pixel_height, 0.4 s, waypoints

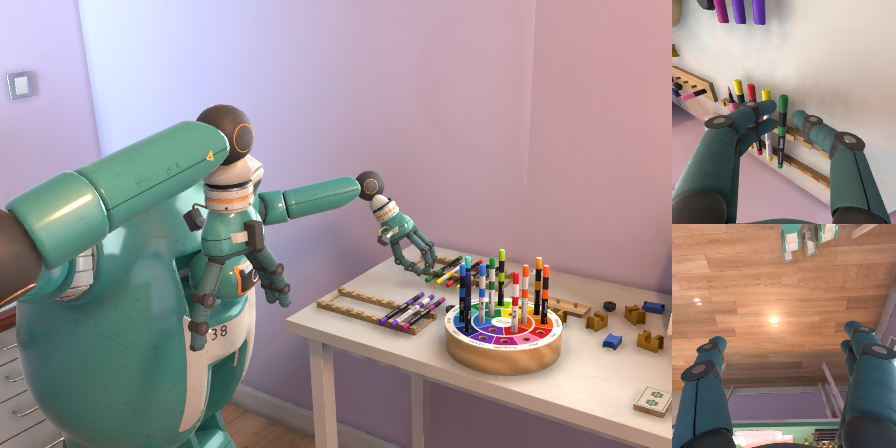R -143 430 893, 0 100 0, 60 1 80, 126, tips 0 -75 146, 12 74 147, -12 74 147. L 173 719 1712, 51 84 -17, -68 51 52, 17, tips 0 17 146, 12 -16 147, -12 -16 147. Base. Camera 764, -2 33 94, 100 5 0

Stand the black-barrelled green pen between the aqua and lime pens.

R239314334500500500500 L427275024500500500499t500500500i500500500m500500500 B500500500
